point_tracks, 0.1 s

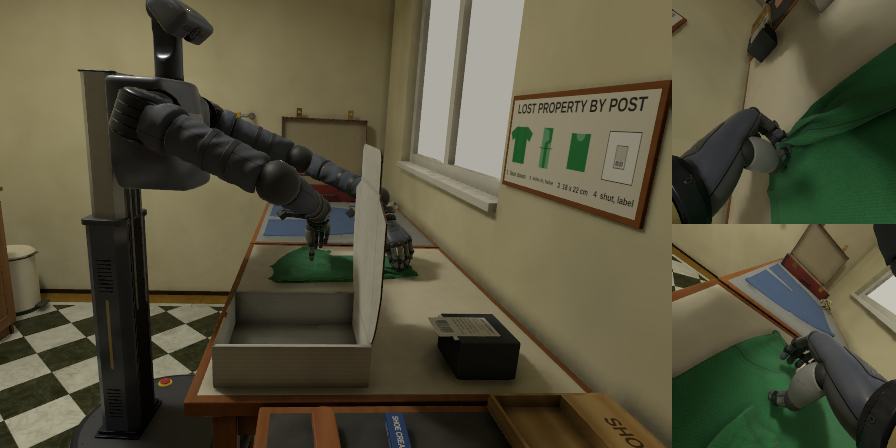R -77 85 1394, -5 89 46, -2 -46 89, 52, tips 15 14 125, 21 80 125, 4 80 125, -12 81 122, -27 83 109. L 174 128 1299, 13 96 23, -31 -19 93, 0, tips 15 -46 121, 19 -60 126, 5 -55 124, -13 -52 122, -28 -54 109. Base. Camera 442, 5 -97 -23
0: (312.1, 216.0, 1.339)
1: (310.6, 255.5, 1.362)
2: (311.4, 244.1, 1.426)
3: (0.015, 0.014, 0.125)
4: (0.021, 0.080, 0.125)
5: (0.004, 0.080, 0.125)
6: (-0.012, 0.081, 0.122)
7: (-0.027, 0.083, 0.109)
10: (389.4, 227.3, 1.271)
11: (392.0, 265.1, 1.309)
12: (394.9, 266.9, 1.290)
13: (0.015, -0.046, 0.121)
14: (0.019, -0.060, 0.126)
15: (0.005, -0.055, 0.124)
16: (-0.013, -0.052, 0.122)
17: (-0.028, -0.054, 0.109)
base: (0.000, 0.000, 0.000)

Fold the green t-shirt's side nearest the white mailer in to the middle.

0: (312.2, 216.1, 1.339)
1: (310.7, 255.6, 1.362)
2: (311.5, 244.0, 1.426)
3: (0.014, 0.013, 0.125)
5: (0.004, 0.081, 0.125)
10: (389.4, 227.3, 1.271)
11: (392.1, 265.1, 1.309)
12: (395.0, 267.0, 1.290)
13: (0.020, -0.073, 0.105)
14: (0.020, -0.037, 0.116)
15: (0.005, -0.046, 0.120)
16: (-0.013, -0.051, 0.122)
